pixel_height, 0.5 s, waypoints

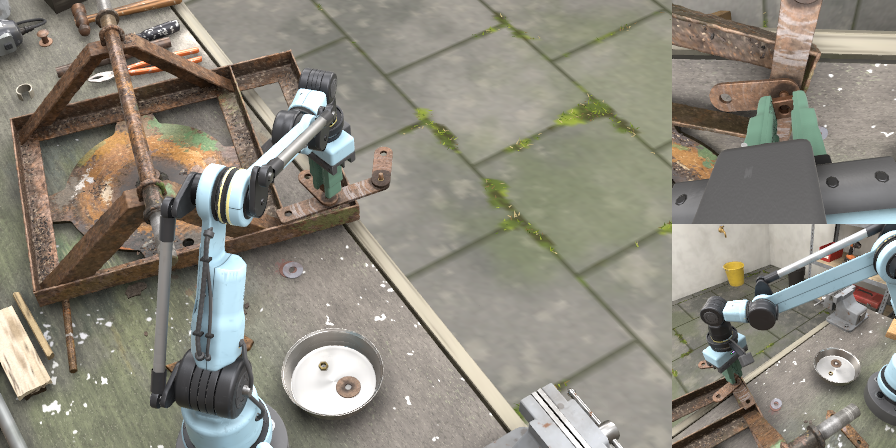R -83 1203 1103, 0 100 0, 68 0 -74, 18. Camera 1299, -4 76 64, 100 6 0

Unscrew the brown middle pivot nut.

R326183095500365500482
